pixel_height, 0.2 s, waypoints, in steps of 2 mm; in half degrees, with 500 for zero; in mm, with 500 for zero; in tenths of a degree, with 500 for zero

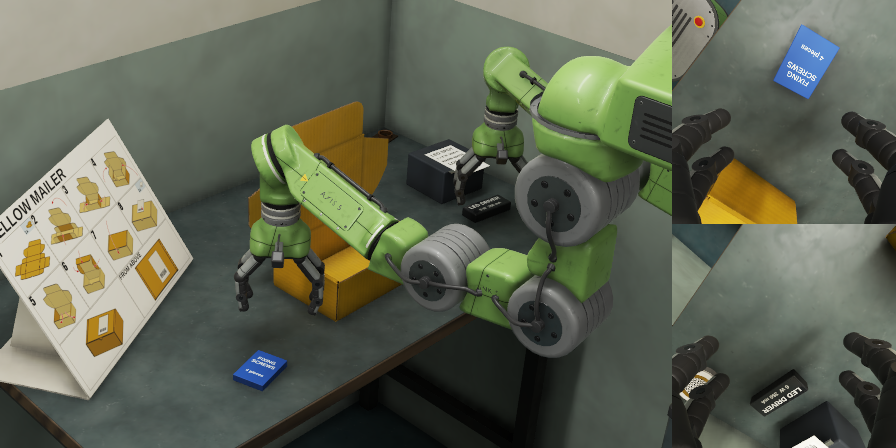R 324 967 1789, 1 100 4, -100 1 2, 103, tips 19 -62 147, 18 57 147, -18 58 147, -18 -58 147. L -57 970 1427, 0 100 0, -100 0 4, 92, tips 18 55 147, 18 -52 147, -18 -53 147, -18 52 147. Base. Camera 1876, 2 50 86, 100 -3 0

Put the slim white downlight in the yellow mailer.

R538191445503562499492t500503500i500500500m500501500r500500500 L259331440500552500492t500496500i500503500m500503500r500497500 B500500500
